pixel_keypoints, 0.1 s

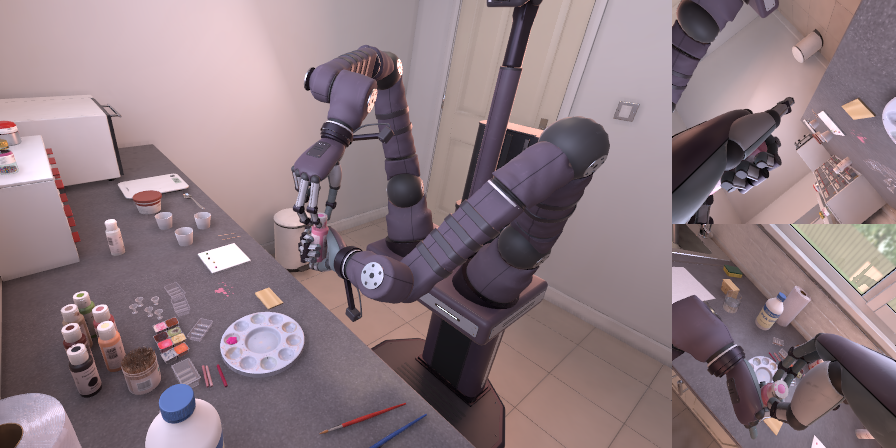R -30 -13 743, -6 88 47, -61 34 -72, 21, tips 16 24 139, 24 59 140, 5 60 140, -9 37 58, -23 36 52. L -111 59 793, -98 -6 19, -20 33 -92, 0, tips 73 -108 89, 22 -29 64, 6 -25 56, -11 -23 53, -26 -27 67. Camera 594, 5 -88 -47

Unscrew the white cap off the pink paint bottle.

R486402499493483503474495497t499492500i500509500m500509500r500498503l500499502 L502548500445543500448537500t498499500i501496495m500494499r500497495l500499496
